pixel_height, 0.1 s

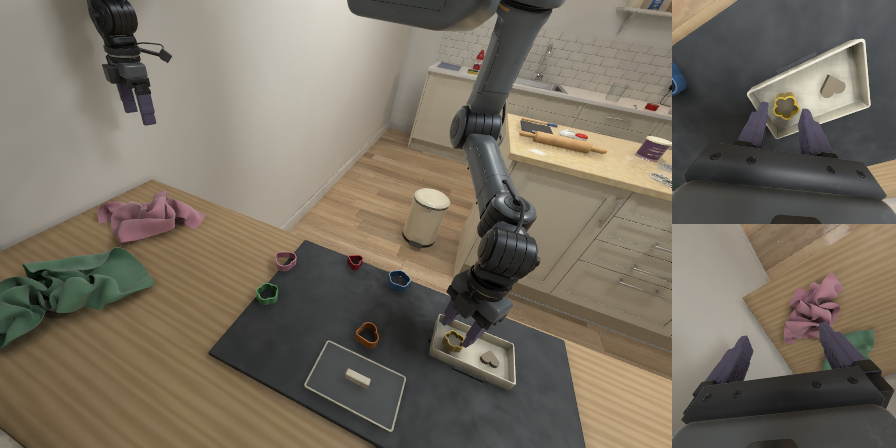R -469 308 795, 0 100 0, 76 0 -65, 94. L 308 507 362, 0 100 0, 51 0 -86, 44. Base. Camera 570, 7 60 80, 99 -12 0

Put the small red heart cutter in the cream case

R138112262 L446312078500493499513 B500500500
